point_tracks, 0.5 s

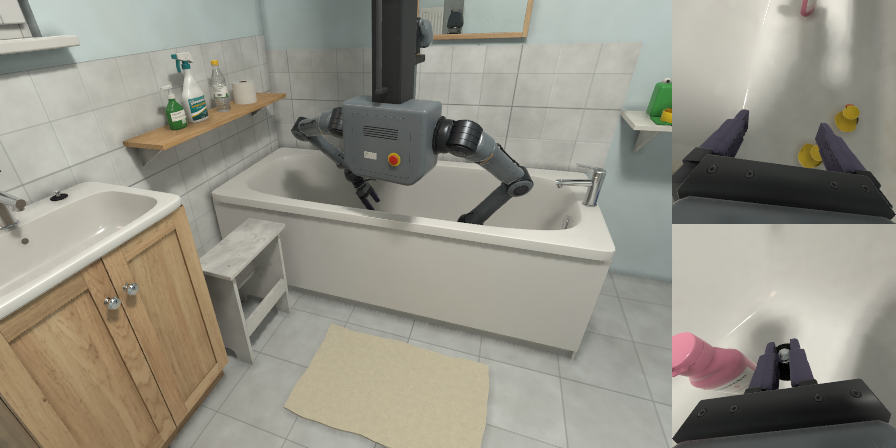R 711 105 1803, 81 33 49, 32 46 -83, 19. L 209 -104 2039, 58 76 28, -36 55 -75, 94. Base. Camera 1309, -5 -86 -50
0: (467.4, 237.3, 1.744)
1: (480.6, 242.9, 1.819)
2: (485.9, 247.0, 1.787)
10: (361.0, 186.3, 2.006)
11: (370.4, 209.3, 1.997)
12: (376.4, 198.5, 2.082)
base: (0.000, 0.000, 0.000)

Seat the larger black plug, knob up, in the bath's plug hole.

0: (456.0, 255.6, 1.774)
1: (469.6, 260.8, 1.847)
2: (472.4, 263.0, 1.830)
10: (361.0, 186.4, 2.006)
11: (370.4, 209.4, 1.996)
12: (376.4, 198.5, 2.082)
